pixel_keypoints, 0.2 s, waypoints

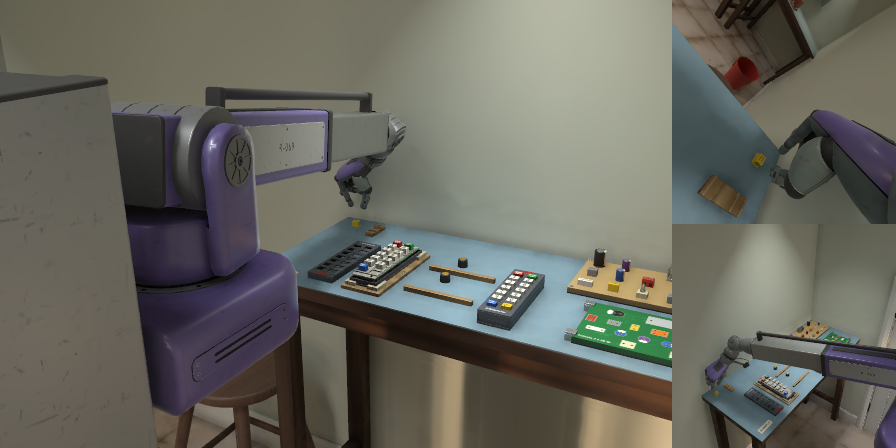R 49 -49 1623, 22 79 57, -83 -16 53, 5, tips 15 31 121, 16 65 123, 6 36 86, -9 32 78, -18 32 70. Base. Camera 559, -3 -94 -34

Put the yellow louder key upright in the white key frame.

R509415506525479505514476507t500499500i500500500m500500500r500500500l500500501 B500500500
